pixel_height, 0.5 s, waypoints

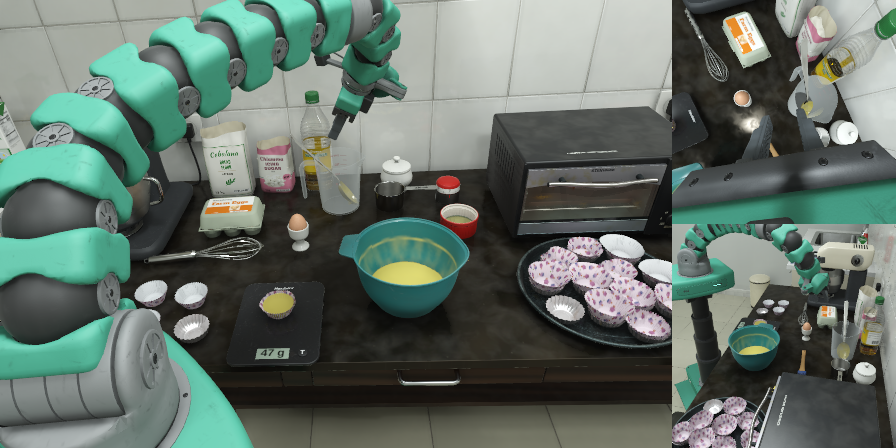R -26 420 996, -38 86 33, 25 -25 94, 35. Camera 698, -4 56 83, 100 6 0

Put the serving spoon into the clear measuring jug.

done
